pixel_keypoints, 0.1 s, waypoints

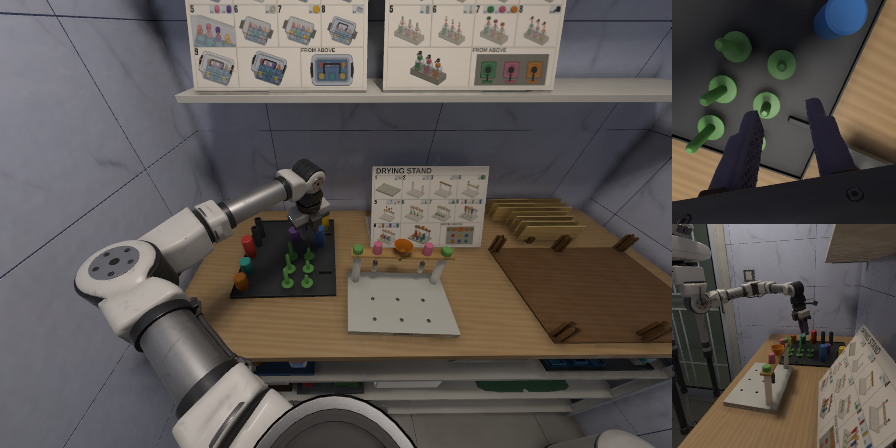R -82 27 714, -7 62 78, 81 -42 41, 34. Base. Camera 640, 0 -76 -65

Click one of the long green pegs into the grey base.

R456474558451519542462509544 B500500500
